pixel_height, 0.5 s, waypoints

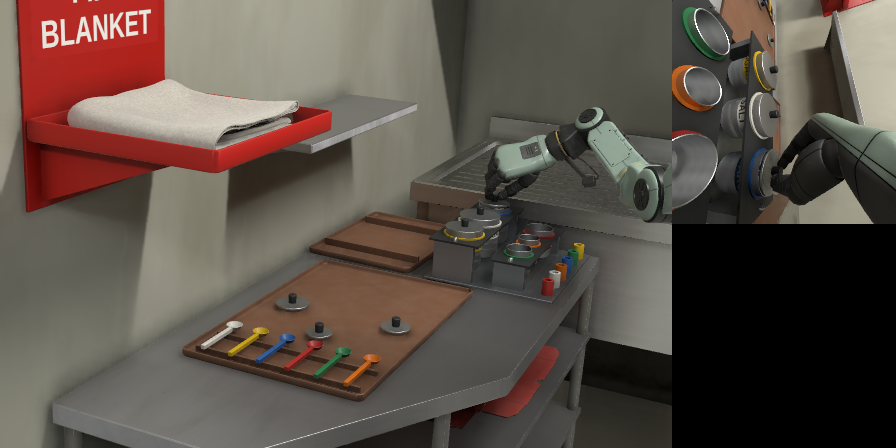R 381 586 2157, -29 75 60, -94 -10 -33, 2, tips 22 41 148, 22 71 150, 8 54 76, -14 52 67. Base. Camera 716, 1 30 95, 100 -5 0

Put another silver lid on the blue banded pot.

R495195124500500500498t500509498i500492497m500499501r500500500 B500500500
